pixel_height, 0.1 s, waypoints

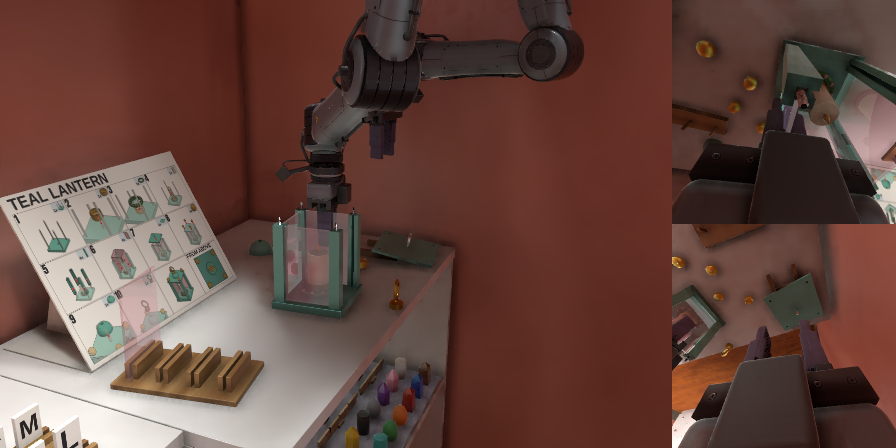R 105 278 1445, 0 100 0, 54 0 84, 40. L -16 413 1231, 1 100 -1, -32 0 -95, 8. Base. Camera 522, 0 30 96, 100 0 0

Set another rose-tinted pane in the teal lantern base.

R381150245 L326238107501499501516 B500500500
